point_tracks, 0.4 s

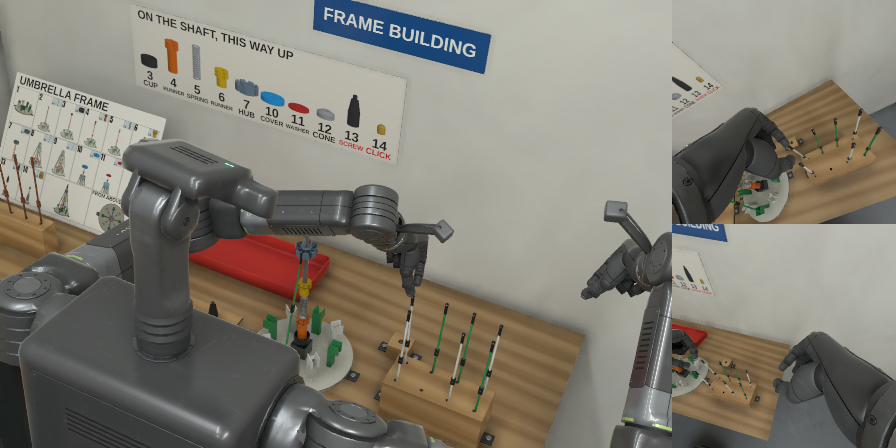R 374 91 1277, -49 52 70, 51 -48 71, 5, tips 15 33 124, 16 61 126, 7 44 74, -10 41 66, -21 39 60. L 132 101 1475, 10 86 51, -41 50 -76, 6, tips 15 -32 125, 16 -61 126, 7 -43 74, -10 -41 66, -22 -39 60. Base. Camera 1247, 6 -80 -59
0: (651.9, 243.8, 1.193)
1: (588.6, 290.0, 1.268)
2: (593.8, 280.8, 1.286)
3: (0.015, 0.033, 0.124)
4: (0.016, 0.061, 0.126)
5: (0.007, 0.044, 0.074)
6: (-0.010, 0.041, 0.066)
7: (-0.021, 0.039, 0.060)
10: (409.2, 221.8, 1.414)
11: (410.5, 286.9, 1.465)
12: (415.6, 278.5, 1.485)
13: (0.015, -0.032, 0.125)
14: (0.016, -0.061, 0.126)
15: (0.007, -0.043, 0.074)
16: (-0.010, -0.041, 0.066)
17: (-0.022, -0.039, 0.060)
base: (0.000, 0.000, 0.000)

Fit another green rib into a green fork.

0: (651.7, 243.5, 1.194)
1: (588.3, 289.7, 1.269)
2: (593.6, 280.5, 1.287)
3: (0.015, 0.032, 0.124)
4: (0.015, 0.061, 0.126)
5: (0.007, 0.044, 0.073)
10: (440.1, 232.0, 1.436)
11: (440.9, 295.6, 1.488)
12: (445.5, 287.2, 1.507)
13: (0.014, -0.032, 0.125)
15: (0.007, -0.043, 0.073)
16: (-0.010, -0.041, 0.065)
